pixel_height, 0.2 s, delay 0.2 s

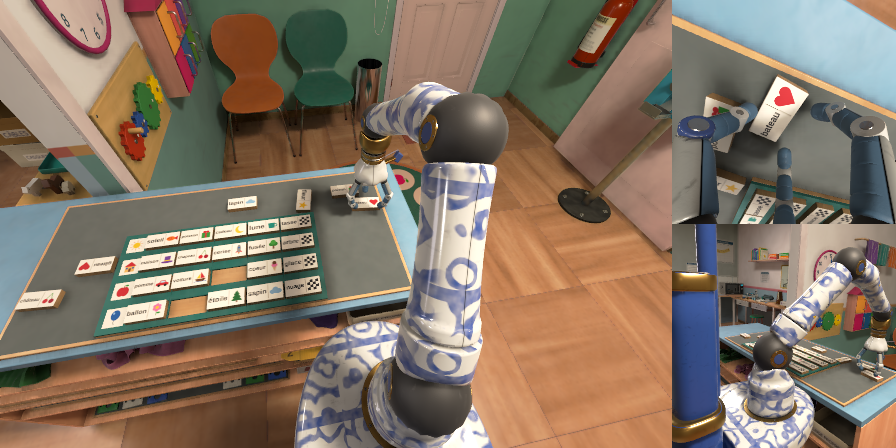R 90 613 575, -1 100 0, 4 0 -100, 65, tips 0 -41 147, 35 21 147, -35 21 147. Base. Camera 664, 0 79 62, 100 0 0

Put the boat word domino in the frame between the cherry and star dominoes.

R366201039500499500501t500500500i500500499m499500500 B500500500
